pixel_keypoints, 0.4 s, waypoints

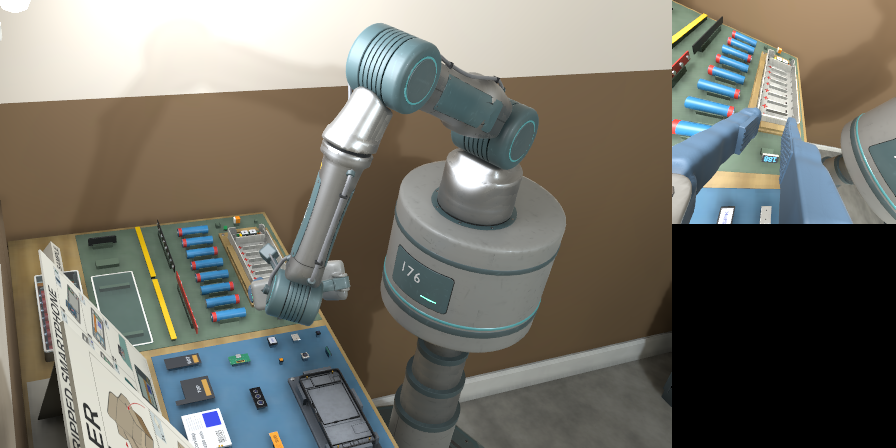R -102 111 1414, -15 -1 99, 97 -17 15, 30. Base. Camera 958, 13 -82 -55

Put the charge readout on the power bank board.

R453641468437624472464617470 B500500500
